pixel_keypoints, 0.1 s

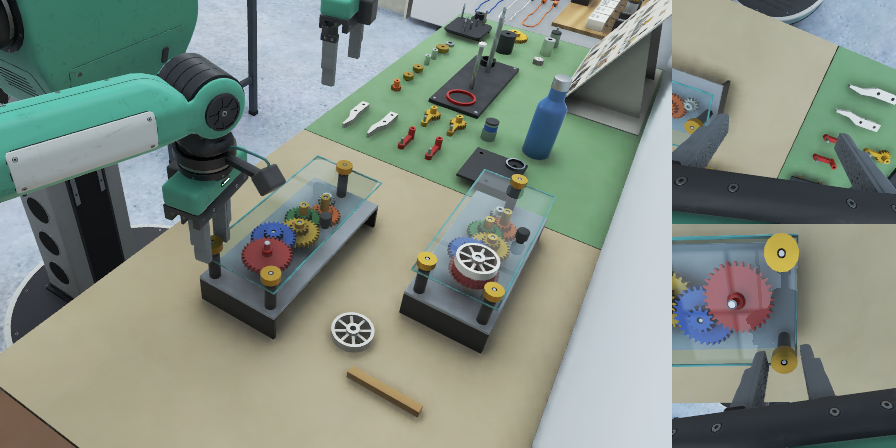R -158 23 715, -9 75 66, -38 59 -72, 33. L 10 -265 923, -8 76 65, 36 -58 73, 110. Base. Camera 605, 9 -75 -65

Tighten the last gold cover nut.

R371412500378505501375548499 L511150500518239500490283500 B500500500
